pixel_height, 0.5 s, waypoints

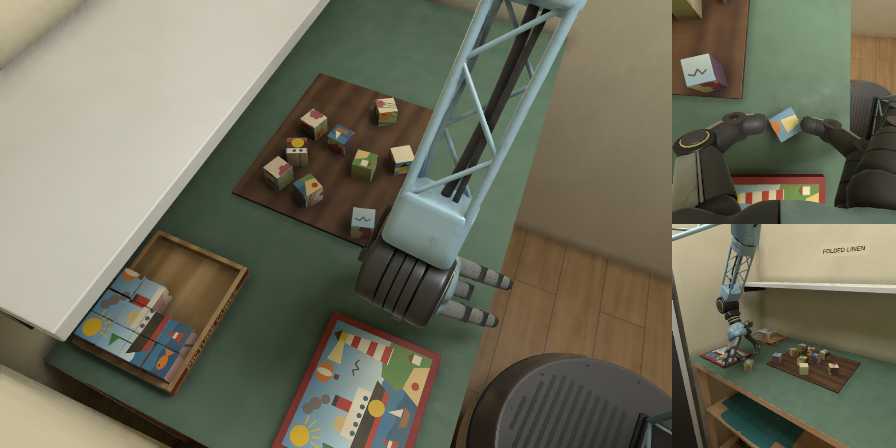R 141 677 343, 23 86 46, 91 -3 -42, 41, tips 0 -33 157, 30 125 156, 0 31 160, -30 125 157. Camera 738, 1 84 54, 100 -1 0

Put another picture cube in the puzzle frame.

R420274060537441495499t500500500i500500500m500500500r500500500
